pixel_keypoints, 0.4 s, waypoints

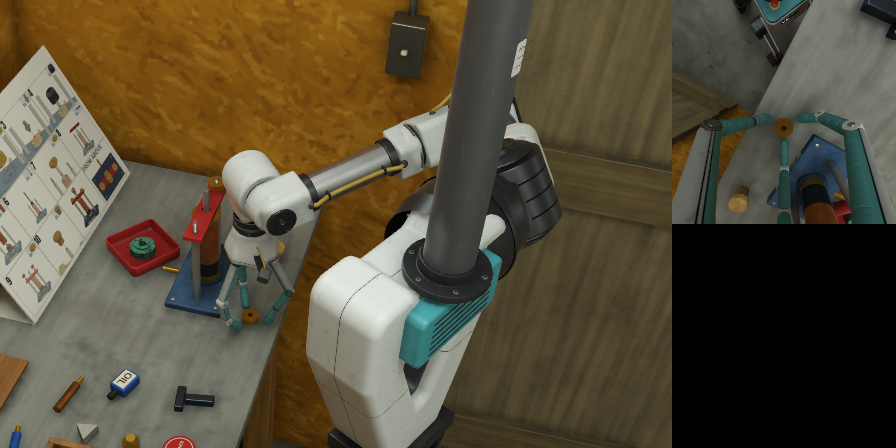R -146 154 1695, -7 75 66, -97 -20 12, 44, tips 0 -28 200, 25 14 199, -24 15 199. Base. Camera 2078, 8 -75 -66

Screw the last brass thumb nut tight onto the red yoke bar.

R415559501430639501398629500t500504500i497498500m503497500 B500500500
